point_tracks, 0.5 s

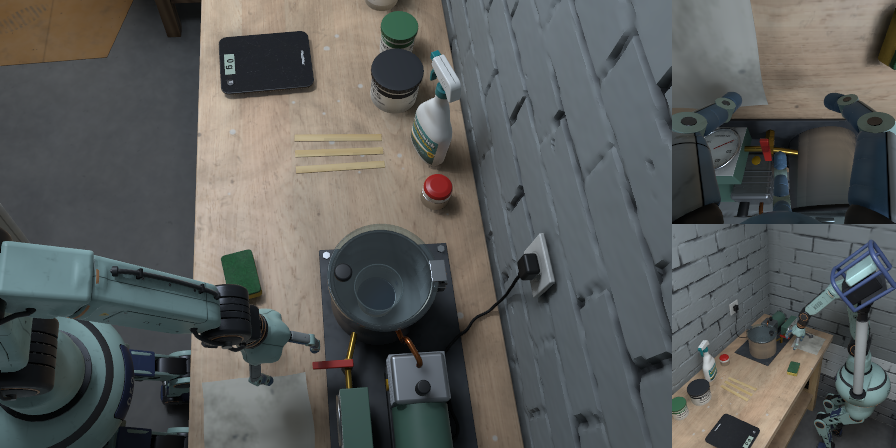R -97 227 1082, 25 38 89, 43 -87 25, 102, tips 0 -61 147, 50 29 147, -53 24 147. Camera 1166, 2 -41 -91
0: (257.4, 333.6, 0.975)
1: (266.6, 378.7, 1.066)
2: (296.5, 317.2, 1.097)
3: (0.000, -0.061, 0.147)
4: (0.050, 0.029, 0.147)
5: (-0.053, 0.024, 0.147)

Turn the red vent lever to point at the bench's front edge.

0: (211.8, 313.8, 0.900)
1: (219.9, 375.4, 0.987)
2: (264.3, 287.9, 1.027)
3: (0.000, -0.082, 0.147)
4: (0.071, 0.041, 0.147)
5: (-0.072, 0.041, 0.147)
